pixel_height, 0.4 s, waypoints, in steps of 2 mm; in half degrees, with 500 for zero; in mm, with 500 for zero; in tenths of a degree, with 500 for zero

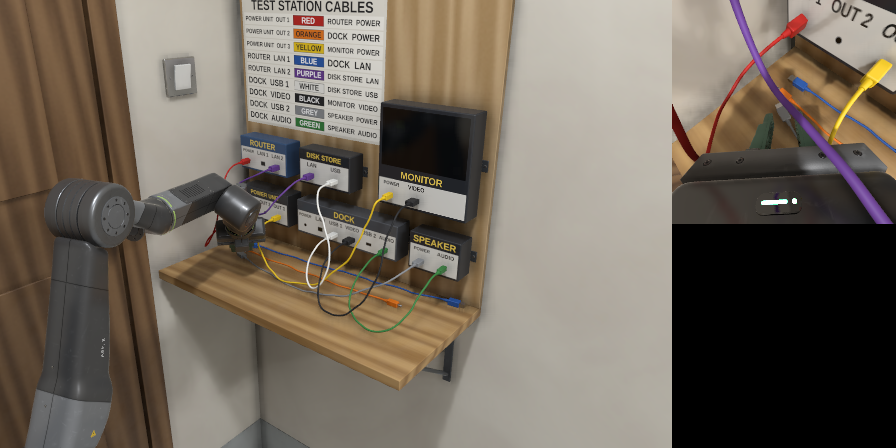R -233 586 1311, -12 70 70, 98 -1 19, 30. Base. Camera 1426, 0 37 93, 100 0 0

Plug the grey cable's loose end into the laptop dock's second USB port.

R241246417500495500500 B500500500
